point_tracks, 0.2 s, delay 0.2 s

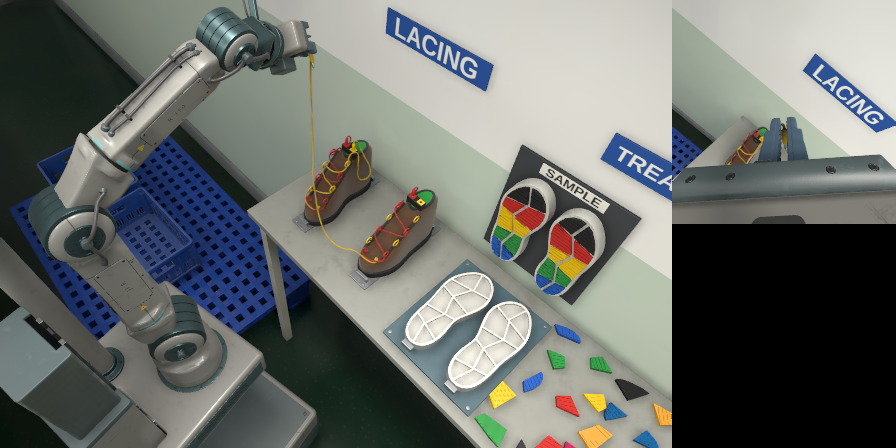R -54 -323 897, 47 -25 85, 85 -14 -51, 7. Camera 1034, 0 -61 -79
0: (267.9, 43.9, 0.795)
1: (300.0, 50.5, 0.904)
2: (311.8, 45.9, 0.890)

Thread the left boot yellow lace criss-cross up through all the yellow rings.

0: (284.7, 96.7, 0.869)
1: (312.3, 107.2, 0.981)
2: (319.9, 101.6, 0.972)
